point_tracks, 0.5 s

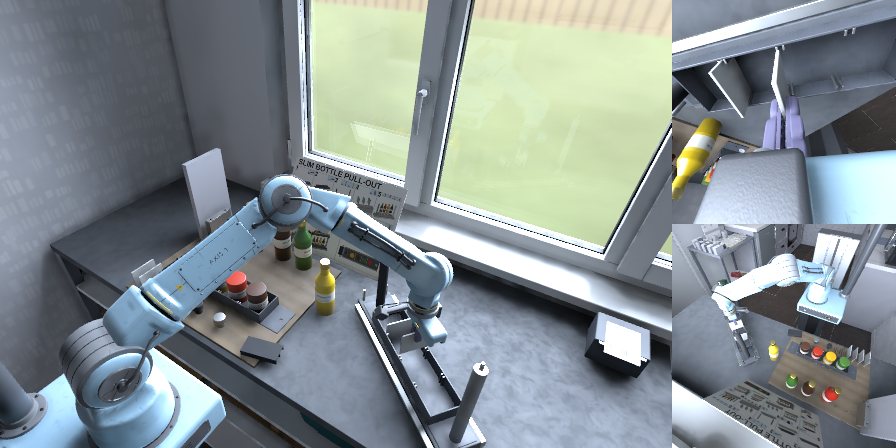R 188 258 930, -2 81 59, 33 56 -76, 2. Base. Camera 886, 1 -81 -58
0: (423.0, 297.5, 0.860)
1: (413.2, 329.5, 0.939)
2: (417.9, 336.9, 0.922)
base: (0.000, 0.000, 0.000)

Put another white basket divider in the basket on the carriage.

0: (422.4, 302.0, 0.866)
1: (413.1, 333.9, 0.944)
2: (417.1, 340.5, 0.929)
